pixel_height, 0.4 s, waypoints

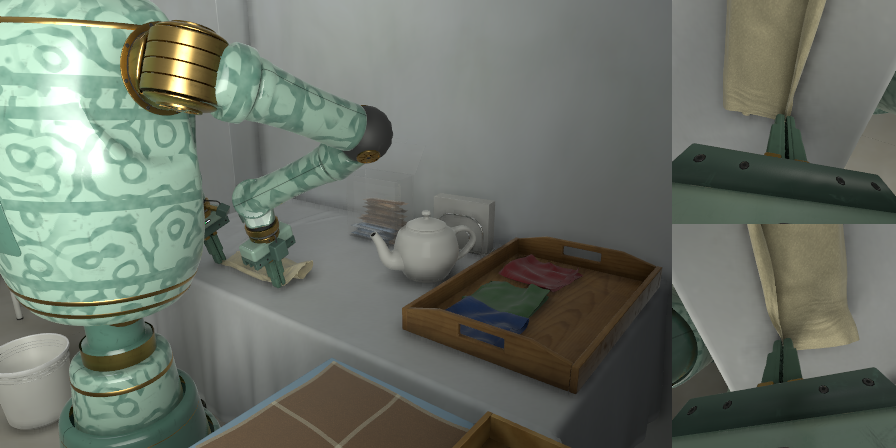R -149 478 1080, 13 96 25, 67 -27 69, 2. L -310 479 1236, 25 96 15, -65 28 -71, 2. Base. Camera 495, -1 31 95, 100 5 0

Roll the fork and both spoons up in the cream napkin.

R277280017500500500510 L218256016501500501510
